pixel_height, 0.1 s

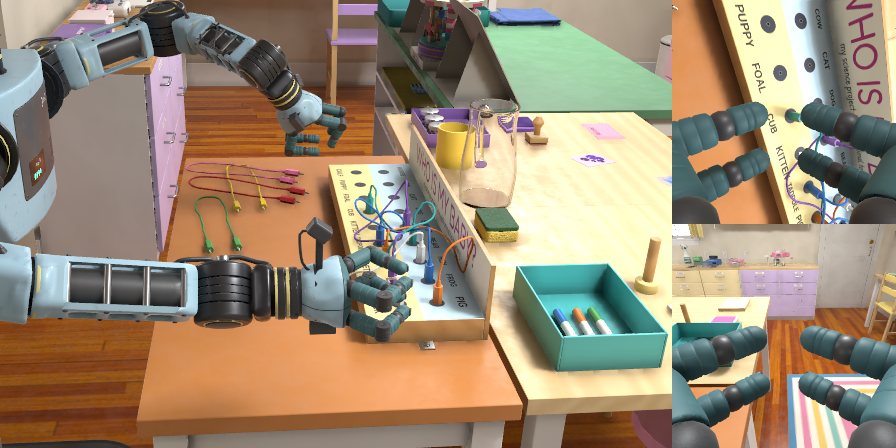R 102 471 838, 100 0 9, 9 -1 -100, 19, tips 19 -18 109, 19 18 109, -19 18 109, -19 -18 109. L -3 535 1497, 54 78 31, 84 -51 -17, 19, tips 19 18 109, 19 -17 109, -19 -18 109, -19 18 109. Base. Camera 696, 1 42 91, 100 -2 0

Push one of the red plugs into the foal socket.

R415289225500500500499t500500500i500500500m500500500r500499500 L309139161484469510501t500500500i500499500m500500500r500500500 B500500500
